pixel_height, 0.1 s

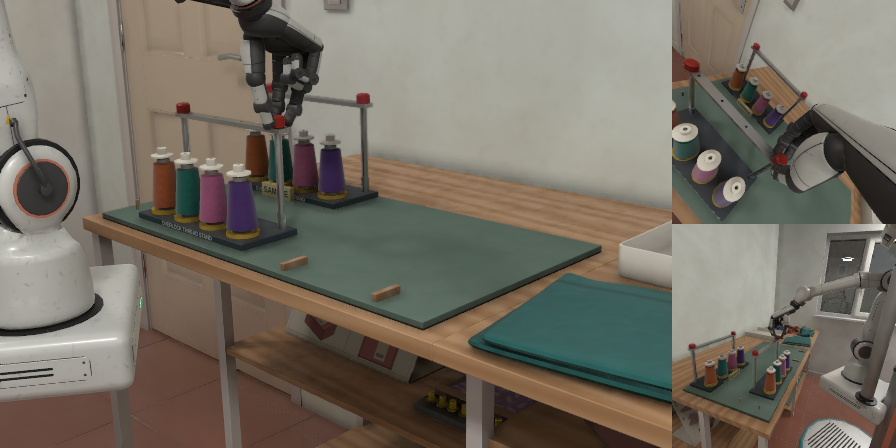R -109 244 1498, -1 100 0, 51 1 86, 16, tips 23 47 177, 34 83 178, 9 86 178, -14 60 80, -31 59 72. Base. Camera 466, -1 28 96, 100 3 0

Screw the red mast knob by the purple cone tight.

R275114223500523499485t500513496i498494498m500493497r500501499l501500500 B500500500
